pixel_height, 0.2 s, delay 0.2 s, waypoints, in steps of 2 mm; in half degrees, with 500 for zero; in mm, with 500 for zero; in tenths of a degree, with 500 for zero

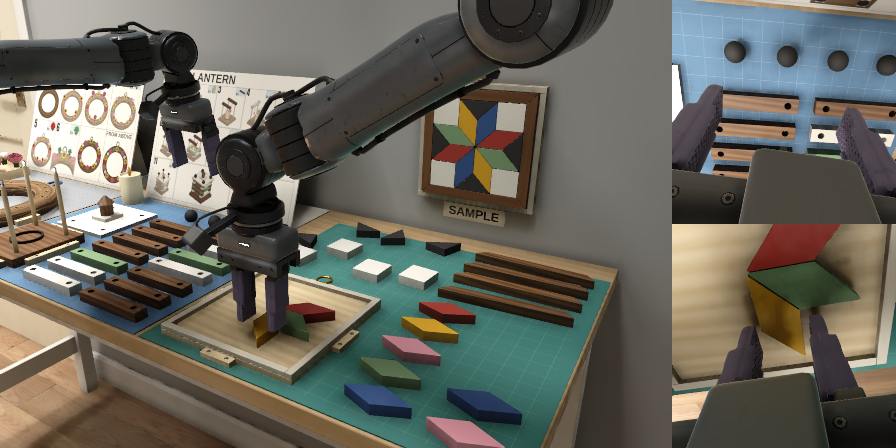R -99 377 671, 0 100 0, 85 0 -53, 40. L -264 279 1077, 10 99 13, 79 0 -62, 94. Base. Camera 1219, 0 35 94, 100 1 0

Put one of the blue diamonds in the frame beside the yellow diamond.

R274304431500490500508 L197162470 B500500500
